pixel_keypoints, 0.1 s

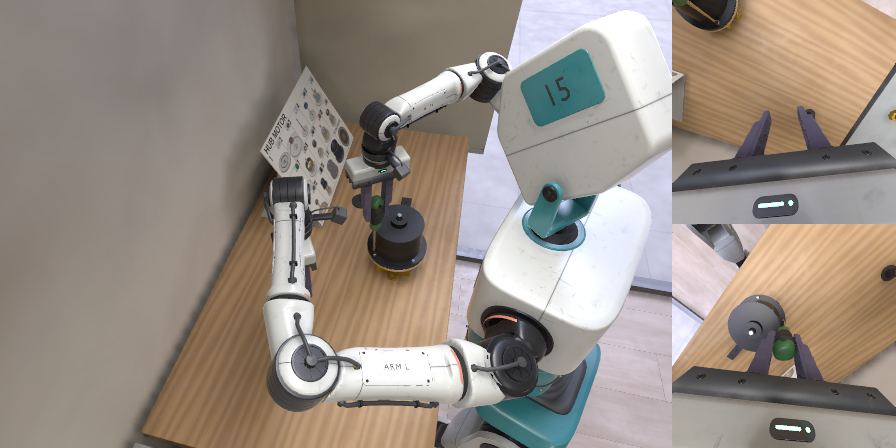R 92 -27 1101, 3 66 75, -94 28 -20, 33. L -70 121 995, 3 66 75, 26 72 -64, 50. Base. Camera 1052, -4 -66 -75

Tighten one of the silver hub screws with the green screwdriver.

R540423499543479496534482502 L461531500470604500463565500
